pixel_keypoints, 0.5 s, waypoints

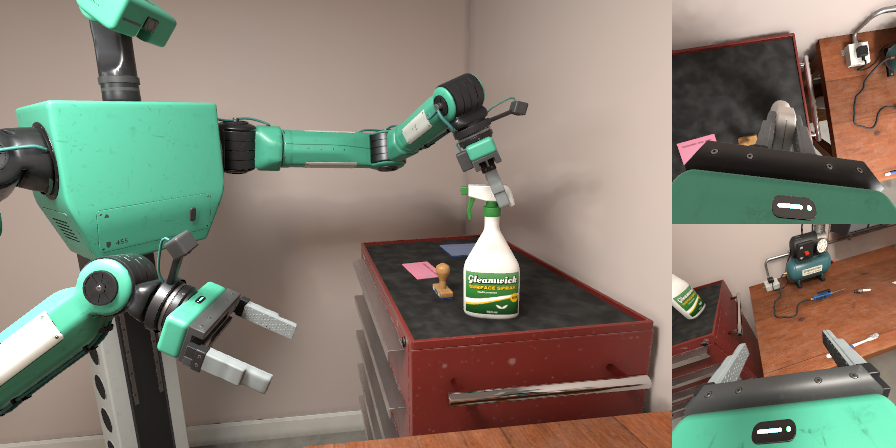R -75 155 504, 92 39 -3, -13 22 -97, 110. L 318 -49 797, 43 90 11, -26 24 -93, 24. Camera 468, -5 -97 -22

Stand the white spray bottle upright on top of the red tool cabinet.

R348630500450651500420735500 L639374499666467474661455523
